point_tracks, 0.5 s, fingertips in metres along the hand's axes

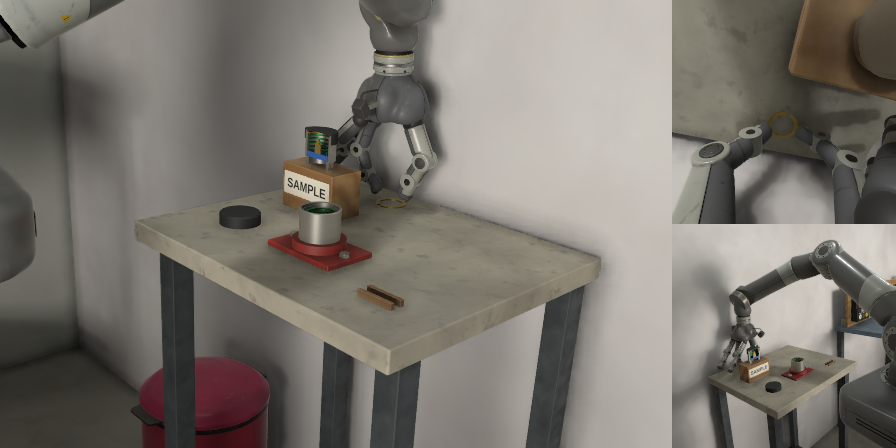R 85 -65 1276, 0 93 38, -80 -22 55, 31, tips 0 -29 176, 30 125 156, 0 26 178, -30 125 157. Base. Camera 1187, 4 -94 -33
0: (391.2, 106.9, 1.231)
1: (402.9, 185.1, 1.262)
2: (375.5, 178.7, 1.290)
3 thumb: (0.000, -0.029, 0.176)
4 index: (0.030, 0.125, 0.156)
5 middle: (0.000, 0.026, 0.178)
6 ring: (-0.030, 0.125, 0.157)
base: (0.000, 0.000, 0.000)

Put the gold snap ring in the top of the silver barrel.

0: (390.7, 114.7, 1.235)
1: (402.4, 192.5, 1.266)
2: (375.1, 185.9, 1.294)
3 thumb: (0.000, -0.028, 0.176)
6 ring: (-0.030, 0.124, 0.157)
